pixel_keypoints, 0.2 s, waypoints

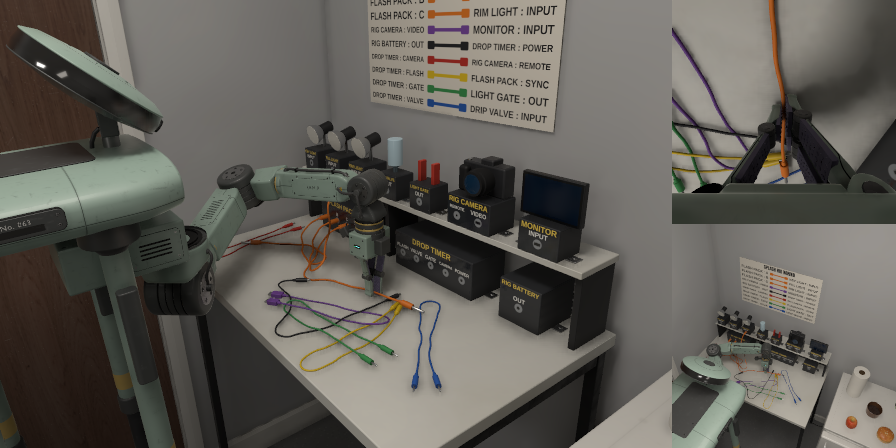R 83 149 1252, 6 93 37, 70 -30 65, 3. Base. Camera 630, -6 -93 -37

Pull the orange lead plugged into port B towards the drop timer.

R533509495532582497537579493 B500499500
